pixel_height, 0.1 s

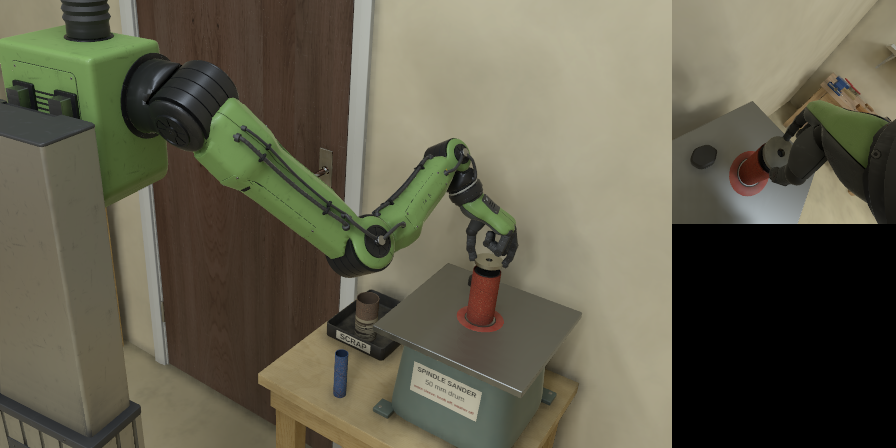R 327 682 1183, 0 100 0, 94 0 -34, 31, tips 15 16 124, 15 77 125, 7 45 63, -10 43 56. Base. Camera 1057, 2 46 89, 100 -4 0

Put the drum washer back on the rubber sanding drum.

R488264360500498500485t501514498i501486498m500500500r500500500 B500500500
